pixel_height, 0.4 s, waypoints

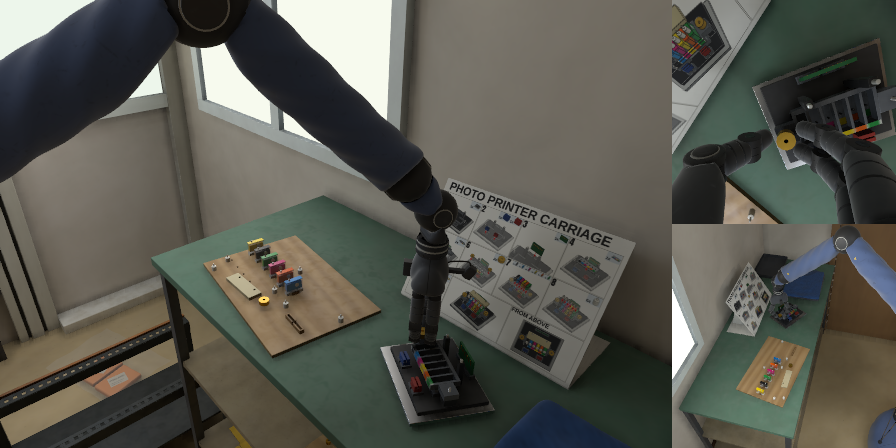R 173 666 804, -1 100 -1, -23 -1 -97, 27, tips 0 -26 177, 15 24 178, -15 24 178. Base. Camera 736, 0 47 88, 100 1 0

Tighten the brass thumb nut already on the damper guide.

R423326070501499500495t500504500i500497500m500497500 B500500500
